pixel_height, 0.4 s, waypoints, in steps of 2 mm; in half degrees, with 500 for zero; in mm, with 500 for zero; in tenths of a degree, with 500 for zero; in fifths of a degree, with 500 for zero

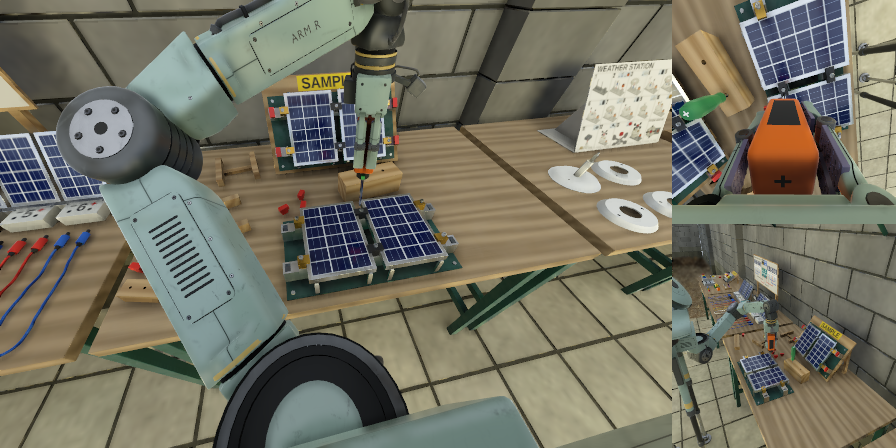R 61 252 419, 0 100 0, -10 0 -99, 41. Base. Head -11 49. Camera 1340, 0 75 66, 100 0 0

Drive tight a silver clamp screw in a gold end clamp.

R307154548500503500490 B500500500
